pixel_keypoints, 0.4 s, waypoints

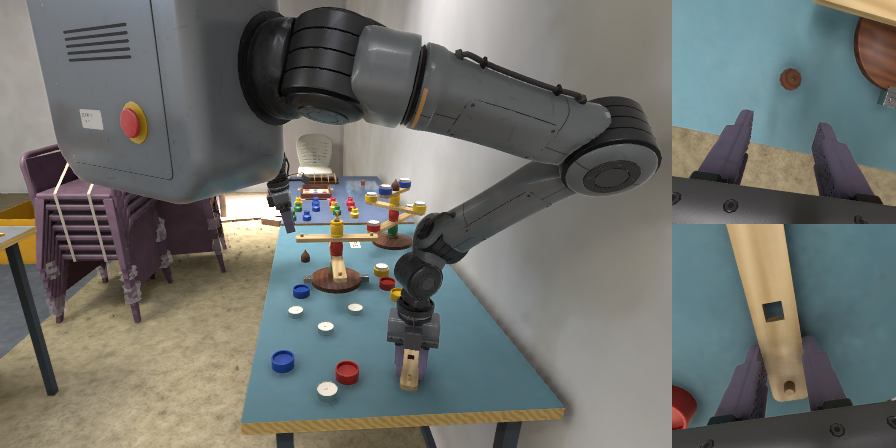R 147 289 768, -1 95 33, 97 8 -21, 33. L -147 5 1245, 22 91 34, 12 32 -94, 54. Base. Camera 1336, 1 -95 -33

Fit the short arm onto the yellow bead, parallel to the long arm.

R553534574541610566558613574 L444449500454507500453495500 B500500500
